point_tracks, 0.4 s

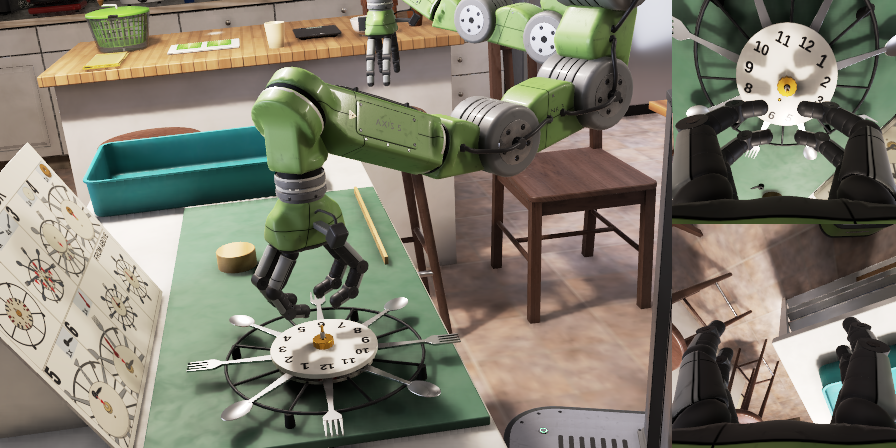R 114 -355 1886, 8 93 37, -23 38 -90, 126, tips 18 -74 147, 18 74 147, -18 74 147, -18 -74 147. L -29 104 991, 8 93 36, -87 24 -43, 28, tips 18 20 131, 18 -24 130, -18 -20 130, -18 20 130. Base. Camera 1362, -8 -93 -37
0: (380.1, 21.1, 1.842)
1: (388.3, 66.6, 1.952)
2: (377.7, 79.6, 1.820)
3: (0.018, -0.074, 0.147)
4: (0.018, 0.074, 0.147)
5: (-0.018, 0.074, 0.147)
6: (-0.018, -0.074, 0.147)
10: (303.0, 217.1, 0.948)
11: (294.5, 312.7, 0.981)
12: (328.7, 301.7, 1.002)
13: (0.018, 0.020, 0.131)
14: (0.018, -0.024, 0.130)
15: (-0.018, -0.020, 0.130)
16: (-0.018, 0.020, 0.130)
base: (0.000, 0.000, 0.000)

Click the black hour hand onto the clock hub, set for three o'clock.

0: (380.0, 21.2, 1.842)
1: (388.3, 66.8, 1.952)
2: (377.6, 79.6, 1.821)
10: (286.9, 192.5, 1.008)
11: (290.4, 285.3, 1.034)
12: (302.0, 271.2, 1.071)
13: (0.018, 0.019, 0.130)
14: (0.018, -0.020, 0.129)
15: (-0.018, -0.018, 0.130)
16: (-0.018, 0.018, 0.130)
